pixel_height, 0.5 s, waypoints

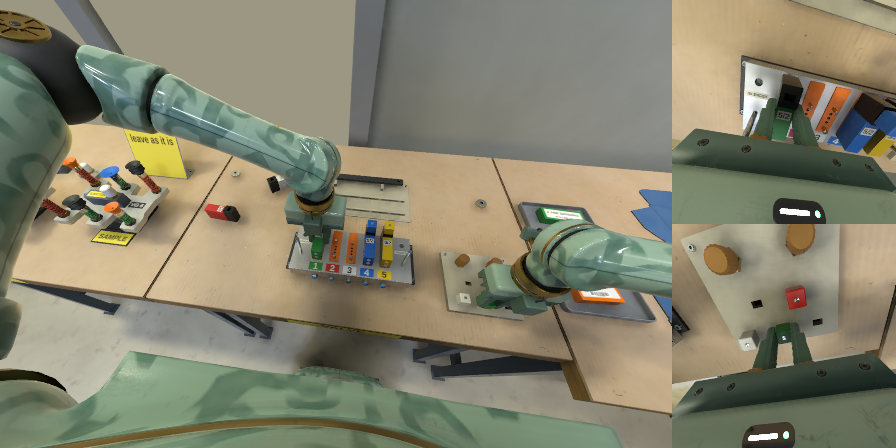R 314 466 135, 0 100 0, 99 0 -14, 19. L -38 433 269, 0 100 0, 99 0 -14, 23. Base. Camera 497, 0 82 58, 100 0 0

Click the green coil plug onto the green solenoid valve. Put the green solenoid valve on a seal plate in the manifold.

R495295062500499501481 L317228091500507500505 B500501500
